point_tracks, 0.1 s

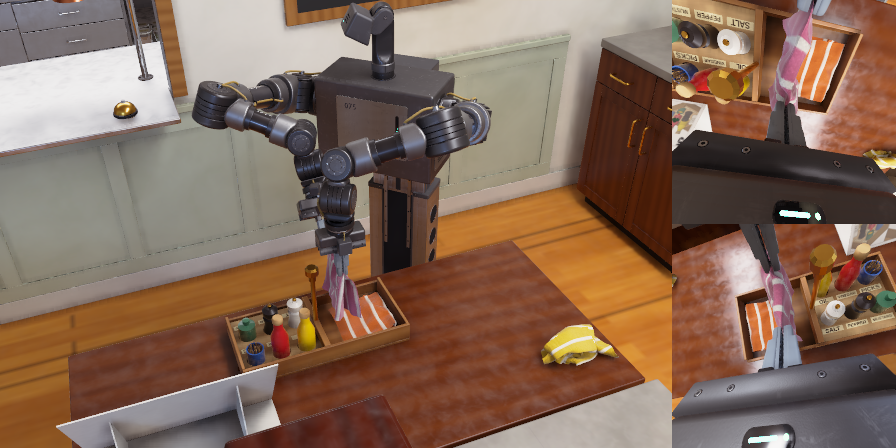R -19 50 1775, 22 97 -8, -96 20 -21, 2. L 14 111 1684, 4 82 58, 96 -20 21, 3. Base. Camera 1272, -4 -82 -57
0: (317.0, 197.0, 1.785)
1: (331.6, 241.6, 1.777)
2: (323.2, 243.4, 1.773)
10: (338.9, 228.7, 1.615)
11: (345.3, 267.9, 1.687)
12: (336.5, 269.9, 1.682)
base: (0.000, 0.000, 0.000)

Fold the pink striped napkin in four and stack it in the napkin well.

0: (317.1, 197.0, 1.785)
1: (332.0, 241.5, 1.777)
2: (322.9, 243.4, 1.772)
10: (338.9, 228.7, 1.615)
11: (345.6, 267.9, 1.687)
12: (336.2, 270.0, 1.682)
